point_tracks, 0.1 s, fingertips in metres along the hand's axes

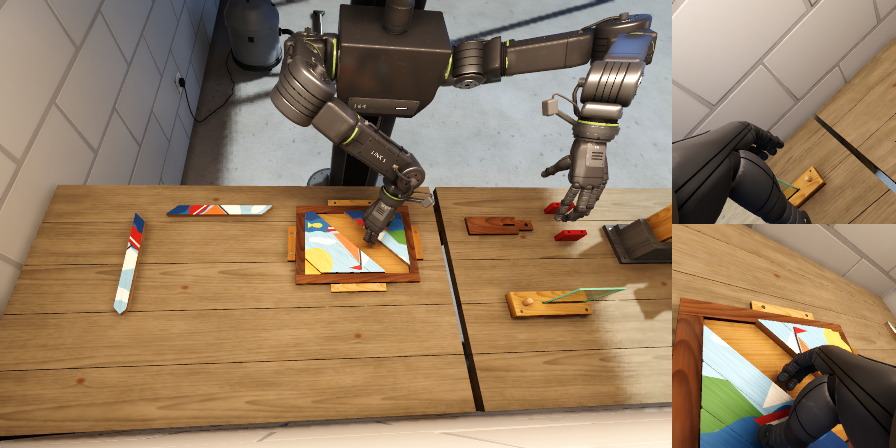R 118 20 908, 8 37 93, -68 70 -22, 47, tips 13 10 104, 21 69 105, 5 69 105, -8 34 55, -18 33 50. L 419 -57 653, -7 48 88, -1 -88 48, 81, tips 13 10 103, 18 -89 104, 3 -90 105, -11 -90 102, -24 -88 86. Base. Camera 826, 7 -48 -87
0: (380.9, 213.0, 0.797)
1: (387.0, 221.9, 0.915)
2: (370.7, 239.5, 0.901)
3 thumb: (0.013, 0.010, 0.104)
4 index: (0.021, 0.069, 0.105)
5 middle: (0.005, 0.069, 0.105)
6 ring: (-0.008, 0.034, 0.055)
7 little: (-0.018, 0.033, 0.050)
10: (599.6, 152.3, 0.548)
11: (544.7, 172.4, 0.677)
12: (561.1, 216.1, 0.629)
13 thumb: (0.013, 0.010, 0.103)
14 index: (0.018, -0.089, 0.104)
15 middle: (0.003, -0.090, 0.105)
16 ring: (-0.011, -0.090, 0.102)
17 little: (-0.024, -0.088, 0.086)
base: (0.000, 0.000, 0.000)

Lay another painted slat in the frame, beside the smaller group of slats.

0: (379.7, 210.3, 0.780)
1: (385.9, 219.7, 0.898)
2: (369.4, 237.6, 0.884)
3 thumb: (0.013, 0.009, 0.105)
4 index: (0.020, 0.069, 0.105)
5 middle: (0.005, 0.068, 0.105)
10: (599.4, 152.3, 0.548)
11: (544.7, 172.4, 0.677)
12: (561.0, 216.1, 0.629)
